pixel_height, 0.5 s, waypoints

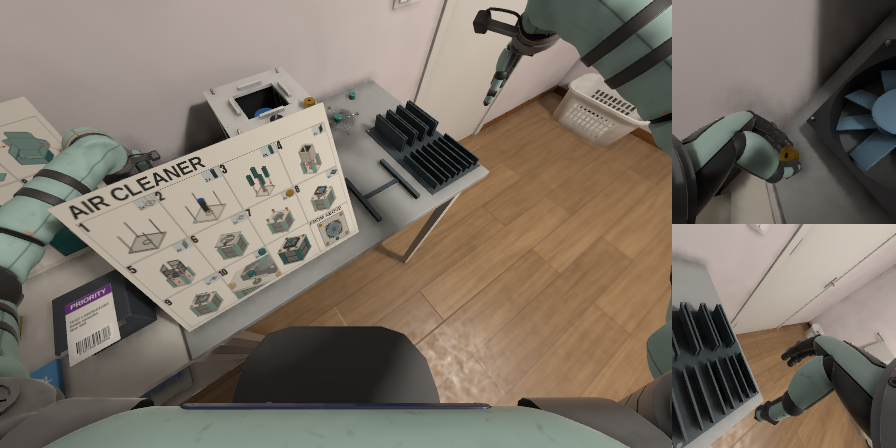R 322 280 471, 0 100 -4, 54 3 84, 69, tips 12 -2 104, 18 80 105, 3 80 105. L -515 506 436, 0 100 0, 55 0 -84, 17, tips 13 -24 104, 17 -54 105, 4 -55 105. Base. Head 0 52. Camera 516, 0 87 49, 100 0 0

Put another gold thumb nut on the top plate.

R492089236500500500501t500500500i500501500m500501500 L144167045500500500485t500486496i500509497m500505498 B500500500 E500499
